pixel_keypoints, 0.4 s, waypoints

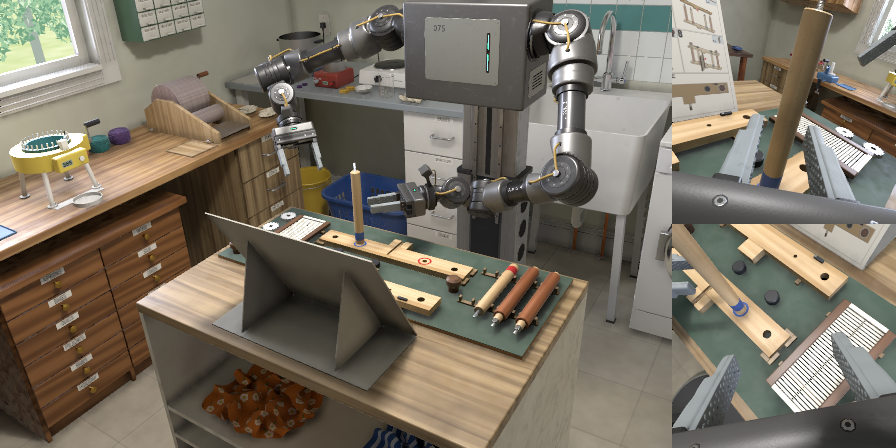R -87 -149 1667, 28 93 -23, -94 22 -26, 80. L 96 -49 1586, -99 15 -7, -13 -46 88, 36. Base. Camera 826, -8 -89 -46

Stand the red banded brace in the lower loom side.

R455355500 L614451458568483462578501465 B500500500
